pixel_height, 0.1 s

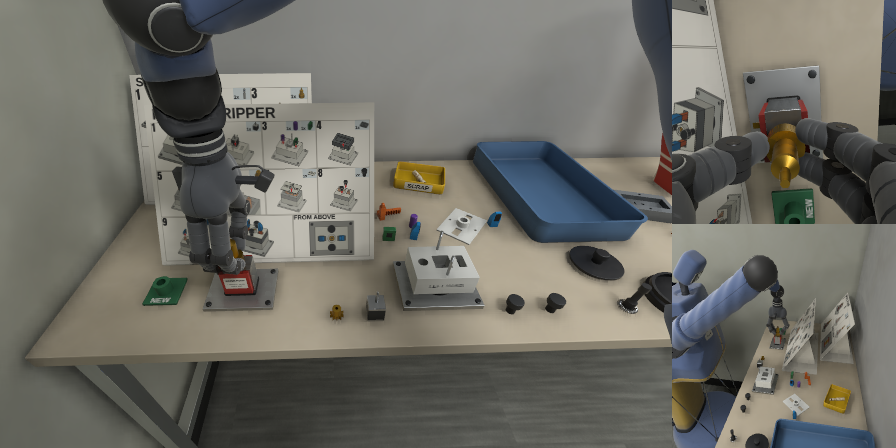R -170 364 368, -1 100 1, -12 1 -99, 20, tips 0 -23 176, 15 18 176, -15 19 177. Camera 462, 0 64 77, 100 0 0

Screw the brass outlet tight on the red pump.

R231252098499548500485t500522491i500487495m500487495
